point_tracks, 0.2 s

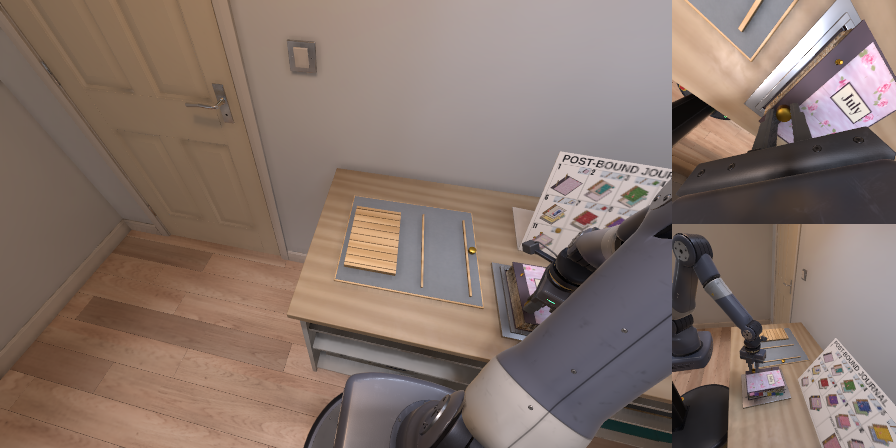R 471 192 683, 0 64 77, 66 -58 48, 21. Base. Camera 731, 0 -64 -77
0: (561.6, 278.4, 0.591)
1: (528.2, 309.0, 0.673)
2: (533.8, 296.8, 0.693)
base: (0.000, 0.000, 0.000)

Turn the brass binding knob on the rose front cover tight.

0: (561.9, 278.3, 0.590)
1: (528.0, 304.0, 0.680)
2: (534.4, 301.1, 0.685)
